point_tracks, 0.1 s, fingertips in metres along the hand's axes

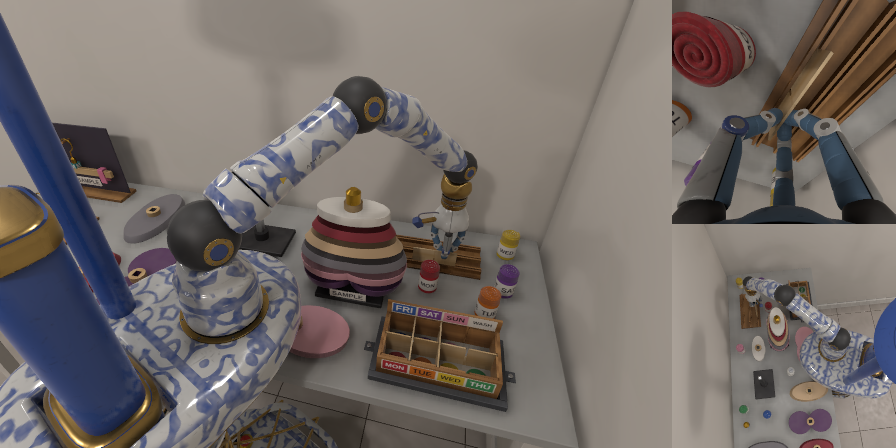R 286 73 1040, 2 81 59, 26 -58 77, 1, tips 0 -10 147, 5 4 147, -7 5 146. Base. Camera 740, -2 -80 -60
0: (450.5, 213.3, 0.969)
1: (443.5, 253.2, 1.032)
2: (443.9, 248.2, 1.048)
3 thumb: (0.000, -0.010, 0.147)
4 index: (0.005, 0.004, 0.147)
5 middle: (-0.007, 0.005, 0.146)
base: (0.000, 0.000, 0.000)

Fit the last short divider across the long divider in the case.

0: (450.6, 212.7, 0.968)
1: (443.4, 255.3, 1.022)
2: (444.2, 245.2, 1.055)
3 thumb: (0.000, 0.014, 0.131)
4 index: (-0.019, -0.012, 0.124)
5 middle: (0.019, -0.011, 0.124)
